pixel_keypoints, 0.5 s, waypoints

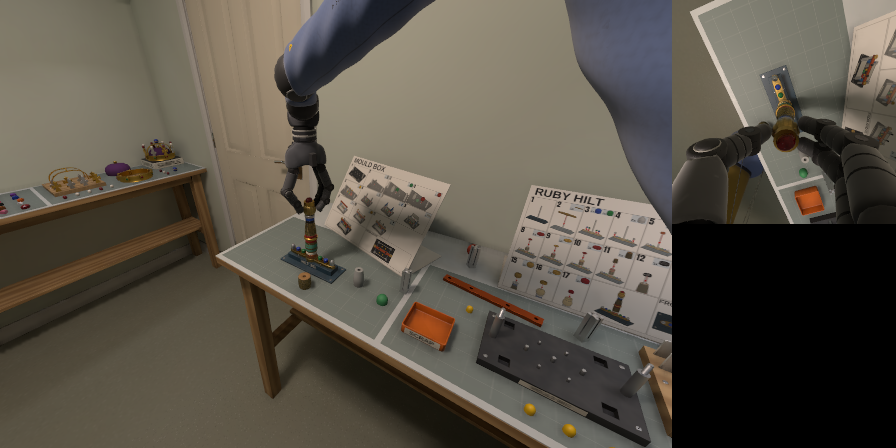R -78 -55 743, 0 88 47, 85 -25 47, 33, tips 0 -28 177, 15 27 178, -15 28 178. Base. Head 2 28. Camera 1365, 0 -88 -47

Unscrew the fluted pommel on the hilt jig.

R469407504462466540481473466t500493500i500506500m500506500 B500500500
